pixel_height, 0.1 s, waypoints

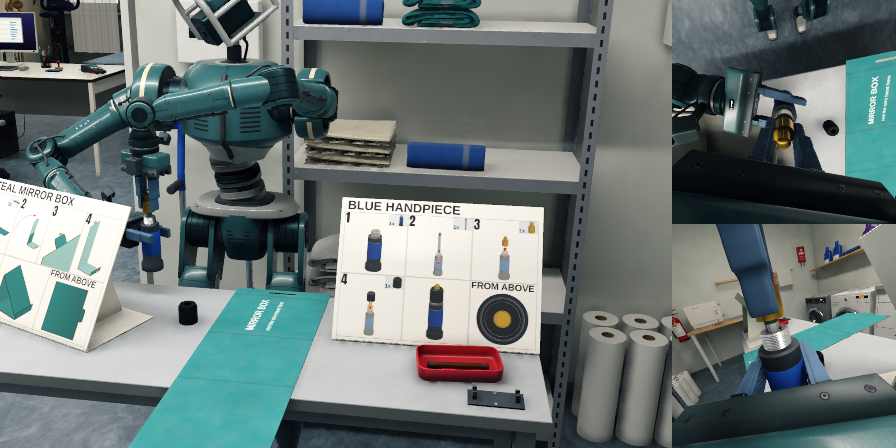R -399 598 1669, 83 0 -55, -55 0 -83, 42. L -417 526 1681, 0 100 1, 84 0 -54, 25. Base. Camera 745, 0 32 95, 100 -1 0

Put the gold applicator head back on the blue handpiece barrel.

R156234148500500500490 L148207209500500500475
